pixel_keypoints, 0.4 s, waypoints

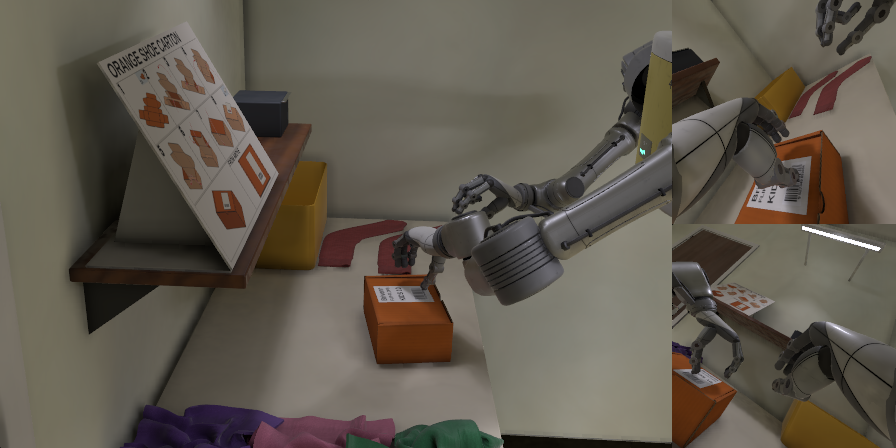R 283 -24 1796, -82 56 -10, -46 -76 -46, 14, tips 16 36 135, 25 66 136, 7 66 135, -11 43 71. L 170 100 1678, -20 75 63, 46 64 -62, 52, tips 13 -16 134, 25 -85 135, 6 -84 135, -11 -85 131. Base. Camera 803, 1 -94 -35

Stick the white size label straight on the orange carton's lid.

R667439500629493501622472499t499499500i500499500m500499500r500500500 L601490473593572475576541473t500499500i500500500r500500500 B500500500
